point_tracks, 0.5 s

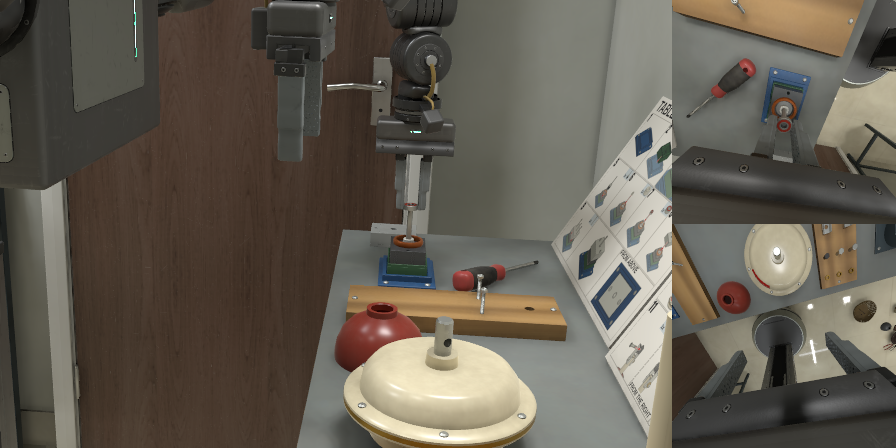R -33 -83 801, -4 96 29, -11 28 -95, 110. L 110 -35 1268, -4 96 28, -100 -5 6, 20. Base. Camera 444, 4 -96 -29
0: (303.1, 0.2, 0.766)
1: (309.1, 121.6, 0.863)
2: (288.5, 147.1, 0.739)
10: (415.2, 118.6, 1.234)
11: (396.3, 198.8, 1.269)
12: (423.8, 200.2, 1.267)
base: (0.000, 0.000, 0.000)

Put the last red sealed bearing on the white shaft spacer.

0: (303.1, 0.3, 0.767)
1: (309.2, 121.7, 0.863)
2: (288.5, 147.2, 0.739)
10: (414.6, 125.0, 1.237)
11: (402.6, 205.1, 1.272)
12: (416.2, 205.9, 1.271)
